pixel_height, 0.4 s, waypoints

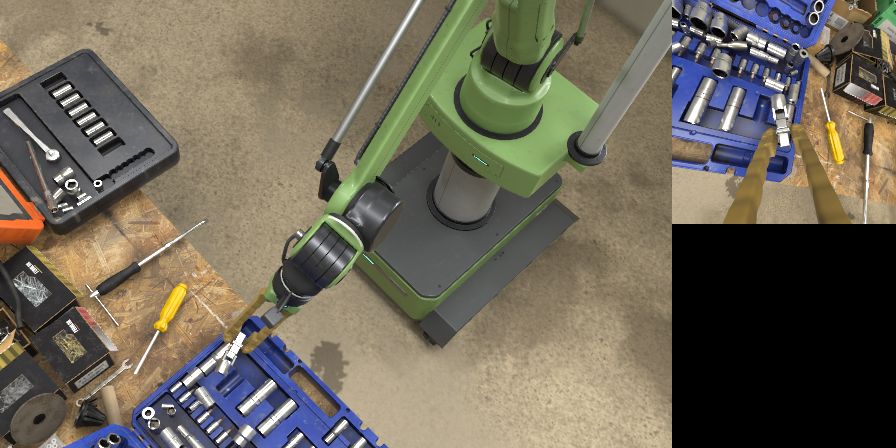R -55 1243 456, -49 85 -22, -85 -41 32, 19. Camera 1343, 8 87 48, 100 -9 0

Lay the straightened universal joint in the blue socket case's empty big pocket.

R246354080469530479481
